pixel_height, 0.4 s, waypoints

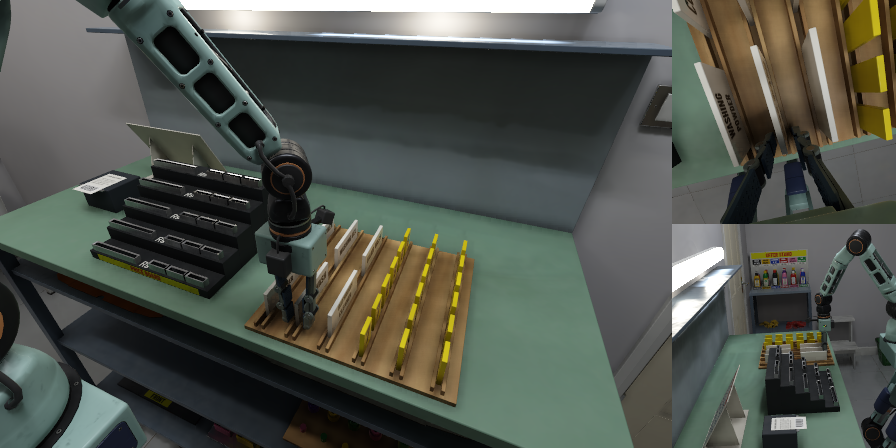R -66 463 433, 1 100 1, 92 0 -39, 30. Base. Camera 505, 0 53 85, 100 -1 0

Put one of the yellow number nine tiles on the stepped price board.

R302279123510493502500 B500500500
